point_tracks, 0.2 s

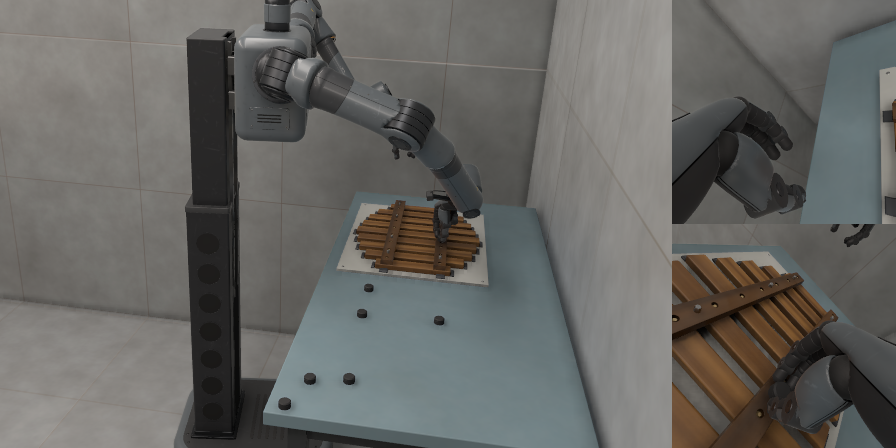R 290 31 1948, -4 92 38, -10 -38 92, 16, tips 17 31 123, 25 64 124, 6 63 124, -14 43 57. L 222 -226 2295, -5 93 37, -86 15 -48, 40, tips 17 -18 124, 26 -75 124, 6 -75 125, -13 -40 66. Base. Camera 814, 4 -92 -38
0: (445.3, 193.2, 1.903)
1: (442.4, 236.9, 1.932)
2: (439.3, 231.7, 1.965)
3: (0.017, 0.031, 0.123)
4: (0.025, 0.064, 0.124)
5: (0.006, 0.063, 0.124)
6: (-0.014, 0.043, 0.057)
10: (406.7, 116.5, 2.251)
11: (395.9, 154.0, 2.281)
12: (411.2, 152.1, 2.310)
13: (0.017, -0.018, 0.124)
14: (0.026, -0.075, 0.124)
15: (0.006, -0.075, 0.125)
16: (-0.013, -0.040, 0.066)
base: (0.000, 0.000, 0.000)

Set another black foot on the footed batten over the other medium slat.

0: (445.0, 194.5, 1.904)
1: (441.4, 237.1, 1.940)
2: (439.6, 234.0, 1.960)
3: (0.017, 0.033, 0.123)
4: (0.025, 0.062, 0.124)
5: (0.006, 0.062, 0.124)
6: (-0.014, 0.042, 0.057)
10: (406.7, 116.4, 2.250)
11: (396.0, 153.9, 2.281)
12: (411.1, 152.0, 2.309)
13: (0.016, -0.018, 0.124)
15: (0.006, -0.076, 0.125)
16: (-0.013, -0.040, 0.067)
